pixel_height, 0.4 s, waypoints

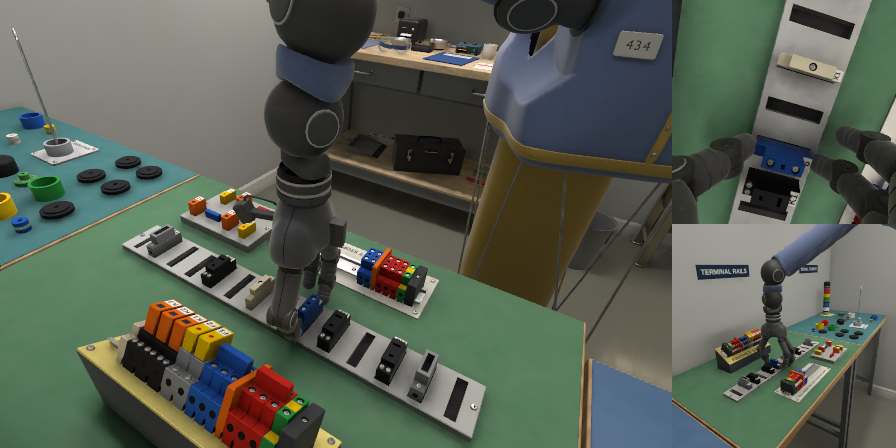R -24 383 357, 0 100 0, 31 0 95, 62, tips 0 -38 177, 15 58 178, -15 36 179. Camera 418, 3 56 83, 100 -5 0

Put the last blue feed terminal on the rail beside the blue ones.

R303305038500500500484t500512497i500500500m500481495
